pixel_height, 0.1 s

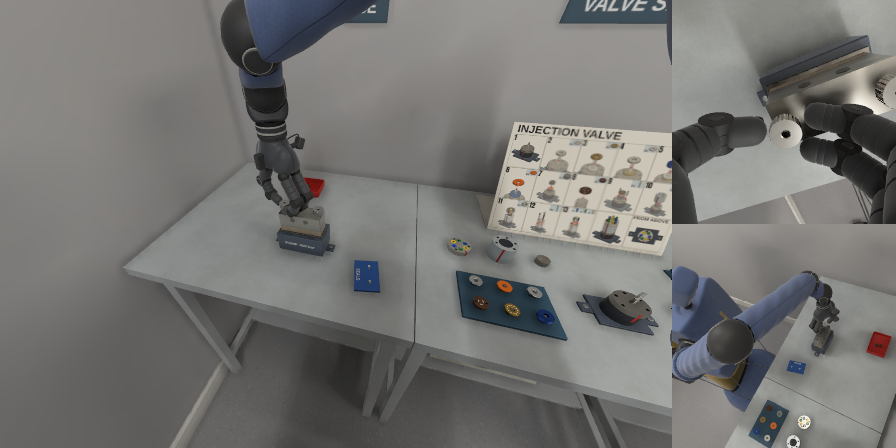R -130 360 491, 0 100 0, 76 0 -65, 27, tips 0 -25 158, 15 25 160, -15 24 160. Base. Head 3 40. Camera 479, 0 65 76, 100 0 0

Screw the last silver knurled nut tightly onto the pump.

R283205120501448500501t500501500i500500499m500500500 B500500500 E501500
